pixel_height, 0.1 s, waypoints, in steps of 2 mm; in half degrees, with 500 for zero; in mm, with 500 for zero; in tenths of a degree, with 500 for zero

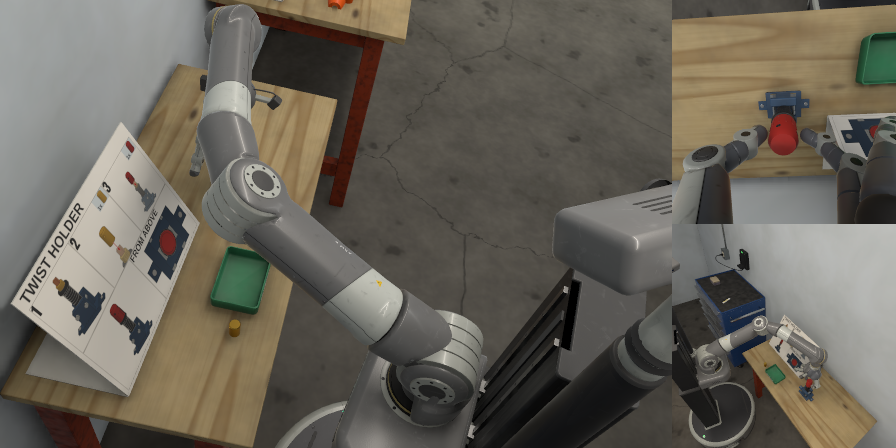R -85 951 980, 0 100 0, -26 0 -97, 44, tips 0 -34 175, 30 123 159, 0 33 178, -30 123 159. Base. Camera 1917, 12 77 63, 99 -15 0

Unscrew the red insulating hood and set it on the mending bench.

R230139483500499500490t500507501i500502498m500492500r500503497 B501500500
